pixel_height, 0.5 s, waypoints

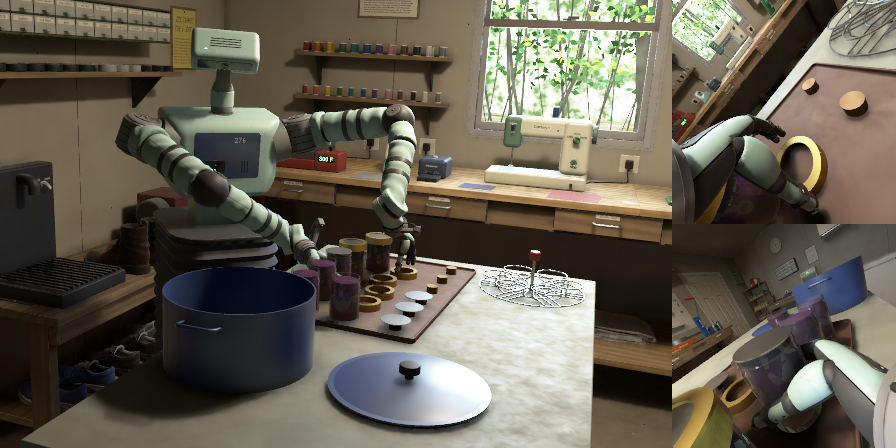R 37 527 1722, 89 34 -29, -31 0 -95, 66, tips 13 -3 105, 20 75 106, 6 75 105. L 209 535 1854, 0 100 0, -45 0 -89, 81, tips 13 8 104, 20 -87 105, 5 -88 105. Base. Camera 571, 1 23 97, 100 -5 0

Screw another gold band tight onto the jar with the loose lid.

R340274044500500500475t501529498i499484499m499483497 L403270020500500500495t500497501i500502501m500507500 B500500500
